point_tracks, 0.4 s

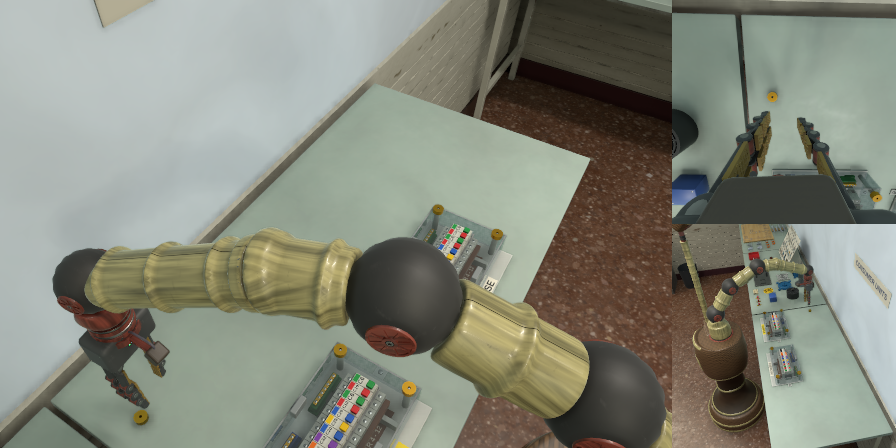R -312 257 900, 0 67 74, 48 -65 59, 43. Base. Camera 975, 0 -67 -74
0: (123.8, 342.8, 0.811)
1: (131.5, 395.8, 0.882)
2: (157.6, 364.4, 0.919)
base: (0.000, 0.000, 0.000)

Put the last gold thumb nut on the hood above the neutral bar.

0: (104.2, 358.1, 0.825)
1: (116.3, 410.8, 0.894)
2: (135.3, 376.2, 0.935)
